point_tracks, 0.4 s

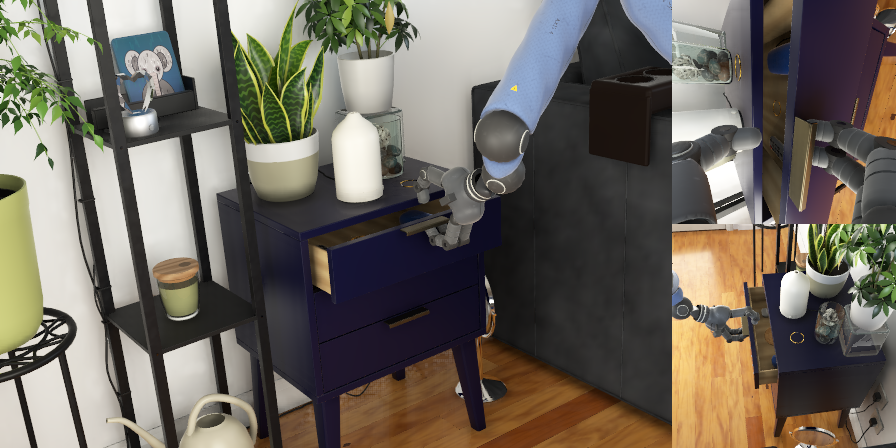R 187 -17 1797, -42 28 86, 35 93 -13, 43, tips 0 -36 158, 15 29 157, -15 29 157. Camera 1225, -9 -94 -34
0: (458.7, 196.3, 1.693)
1: (421.1, 200.4, 1.801)
2: (432.4, 228.9, 1.792)
3: (0.000, -0.036, 0.158)
4: (0.015, 0.029, 0.157)
5: (-0.015, 0.029, 0.157)

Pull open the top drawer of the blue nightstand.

0: (452.1, 189.5, 1.706)
1: (418.2, 205.7, 1.814)
2: (434.2, 234.1, 1.791)
3: (0.000, -0.037, 0.161)
4: (0.015, 0.037, 0.165)
5: (-0.015, 0.037, 0.165)
